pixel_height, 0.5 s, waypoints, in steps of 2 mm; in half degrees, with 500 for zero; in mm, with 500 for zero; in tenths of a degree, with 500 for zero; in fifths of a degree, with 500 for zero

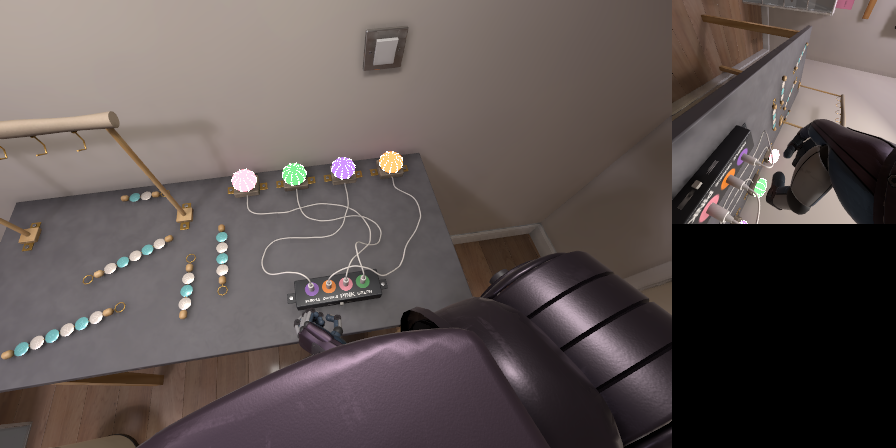R -32 617 134, 7 50 86, -100 -1 8, 11, tips 15 22 91, 14 56 91, 5 37 62, -8 34 56, -18 33 50. Base. Head -24 62. Camera 1531, 0 88 48, 100 0 0

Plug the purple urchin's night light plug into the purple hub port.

R327318465500500500501t499499499i499500500m500500500r500500500l500500500 B500500500
